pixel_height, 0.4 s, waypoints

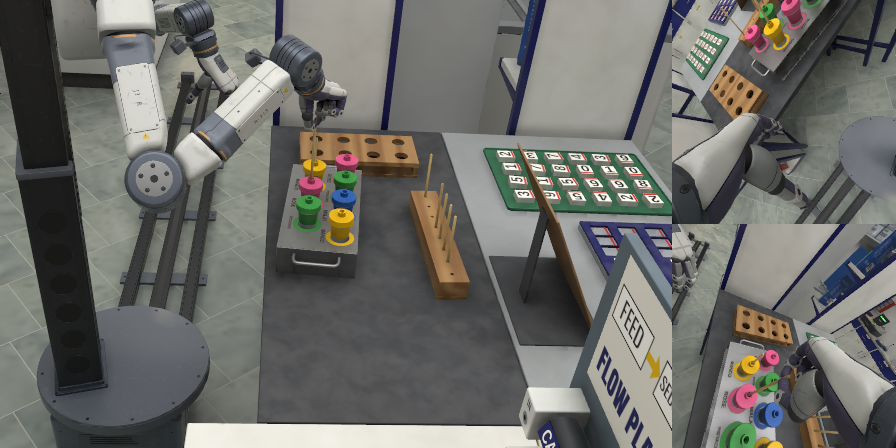R 12 705 1351, 6 100 6, 46 -8 89, 0, tips 18 38 106, 19 53 108, 7 45 62, -10 43 55, -22 42 51. L -240 823 1630, -28 96 10, -91 -29 28, 96, tips 15 12 123, 21 -106 124, 4 -106 125, -13 -107 122, -28 -104 102. Base. Camera 953, 4 57 82, 100 -7 0

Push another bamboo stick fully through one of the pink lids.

R315133234500500500500t505529476i507473473m500500500r500500500l501500500 L210110130 B500500500
